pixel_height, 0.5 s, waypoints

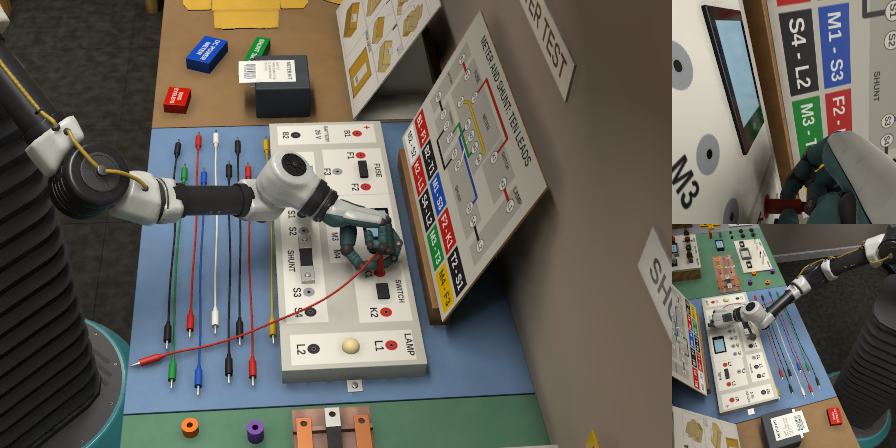R 110 1086 1017, 33 71 -62, 94 -19 29, 0, tips 13 38 105, 18 58 109, 7 45 63, -10 43 56, -22 42 51. Base. Camera 1131, 2 69 72, 100 -3 0

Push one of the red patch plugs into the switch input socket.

R379275032501480501500t508526481i507471475m500500500r500500499l500500500 B500500500
